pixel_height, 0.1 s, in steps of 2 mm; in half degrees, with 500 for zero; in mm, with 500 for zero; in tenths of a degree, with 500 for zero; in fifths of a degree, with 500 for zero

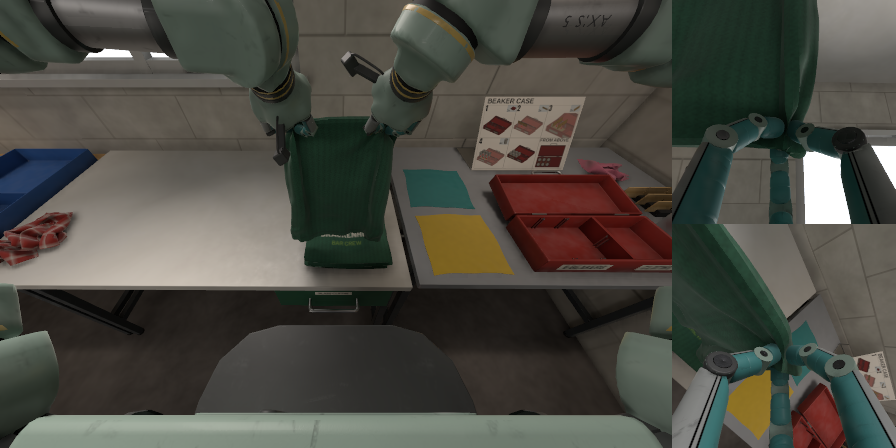R 98 205 442, -1 71 70, 85 -36 37, 4, tips 0 -11 146, 7 5 146, -11 1 147. L -83 204 441, 0 71 71, -86 36 -36, 5, tips 0 10 145, 11 -2 143, -5 -9 144. Base. Head 0 49. Camera 1467, 0 75 66, 100 0 0

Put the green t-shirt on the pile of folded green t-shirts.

R384123631500500499540t500531477i464477462m542481460 L293123631500500500527t500471478i466514471m530523468 B498485500
